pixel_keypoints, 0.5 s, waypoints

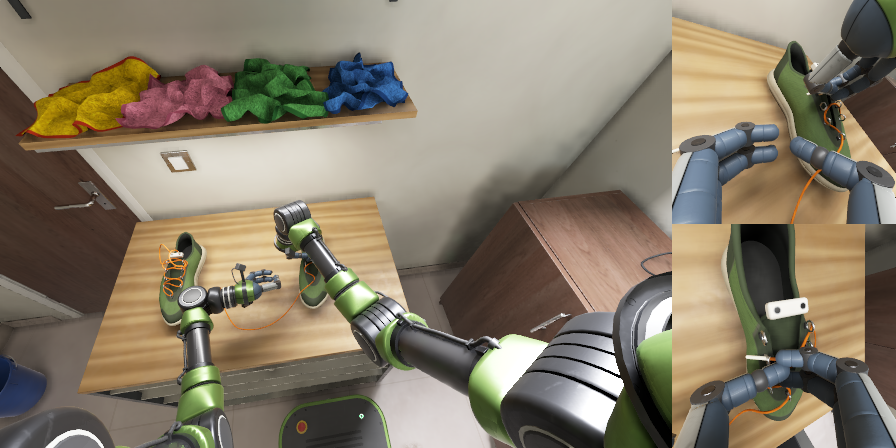R -86 107 913, 40 47 79, 91 -26 -31, 0, tips 0 -3 128, 12 1 130, -12 0 130. L -194 164 891, 55 -24 80, 83 5 -55, 10, tips 0 14 129, 12 -13 131, -12 -13 131. Base. Camera 1785, 0 -60 -80

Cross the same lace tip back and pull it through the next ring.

R464529487470549501475546507t500510494i500491494m500491495 L408600499442577499435574499t500500500i500501500m500500500 B500500500
